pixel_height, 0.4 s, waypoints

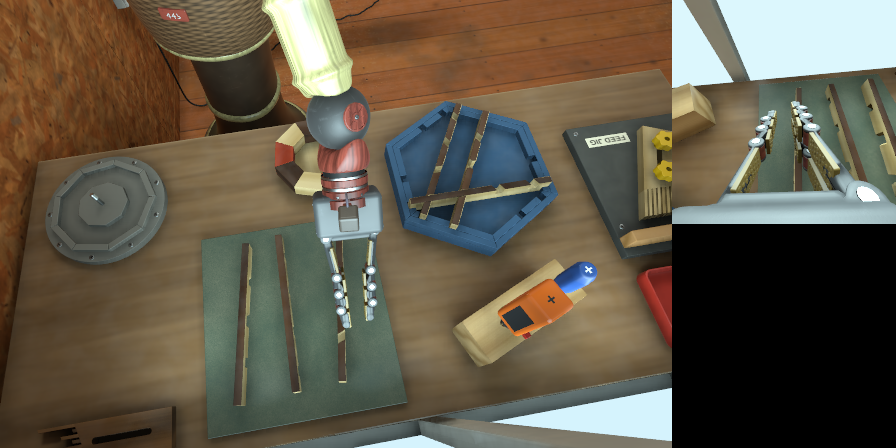R 17 611 137, 8 67 -74, -99 1 -11, 22. Camera 702, -2 91 41, 100 2 0

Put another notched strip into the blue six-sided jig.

R340313084502510500500
